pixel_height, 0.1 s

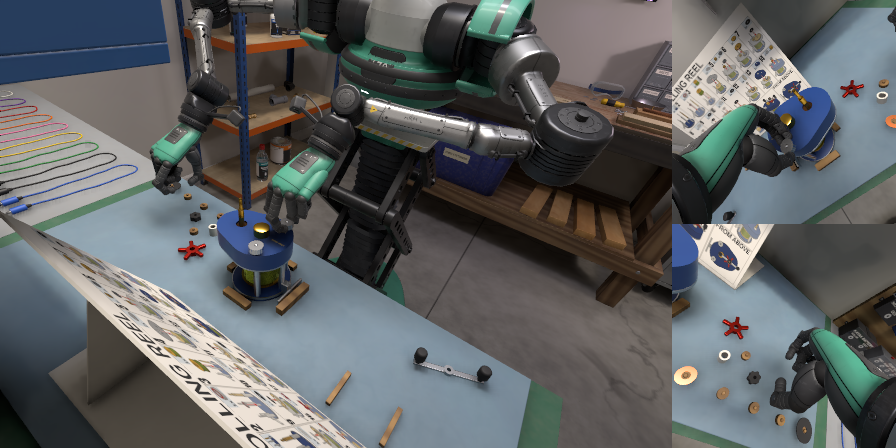R -284 432 634, -1 100 0, -57 -1 -82, 19, tips 17 24 106, 17 71 107, 7 43 74, -10 40 66, -21 39 59. L -41 375 490, -2 100 -1, 67 2 74, 17, tips 14 -31 124, 23 -63 125, 6 -63 125, -10 -41 57, -21 -41 52. Base. Camera 525, 8 60 79, 99 -12 0

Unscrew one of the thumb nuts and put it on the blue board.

R181189093500500500499t500501501i500500500m500500500r500500500l500500500 L286219151498439499485t503488497i499505499m500505498r500499499l500500500 B500500500
